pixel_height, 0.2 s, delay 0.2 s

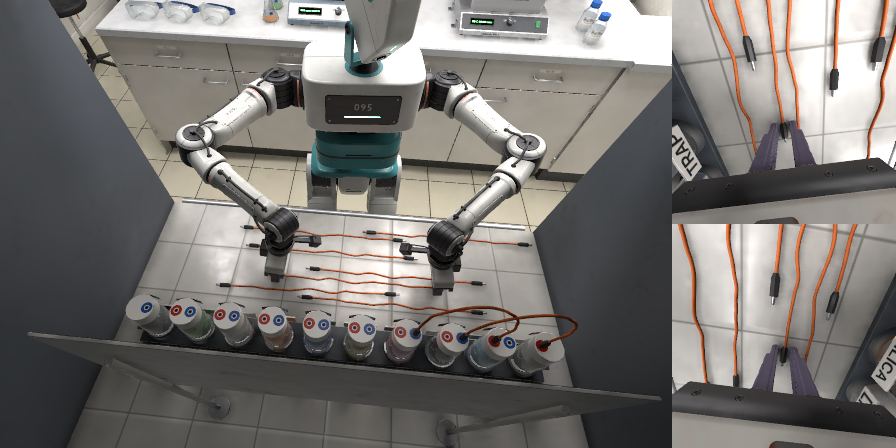R -160 893 424, -18 98 1, -9 0 -100, 21. L 286 893 386, 18 98 -1, 7 0 100, 21. Base. Camera 907, 1 83 55, 100 -1 0

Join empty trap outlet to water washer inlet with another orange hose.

R275273014500500500479 L436286013500500500479 B500500500
